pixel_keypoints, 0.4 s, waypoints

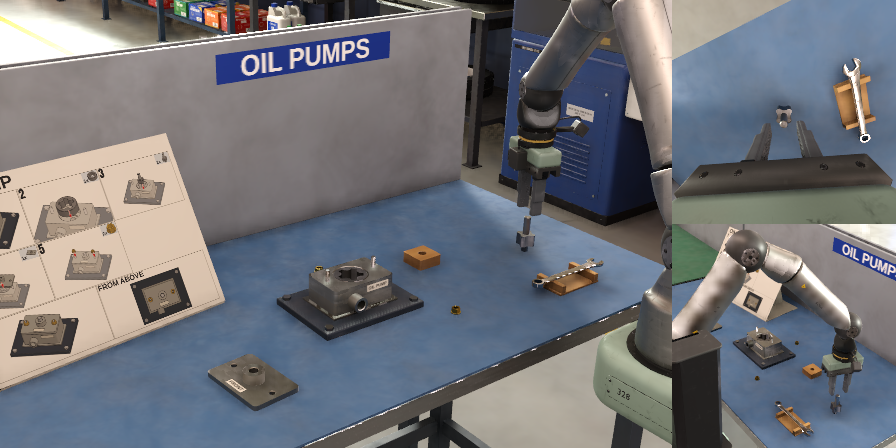R 364 -36 1714, -1 92 40, 33 38 -87, 36. Base. Camera 734, 1 -92 -39

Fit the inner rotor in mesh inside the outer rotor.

R695412510 B500500500
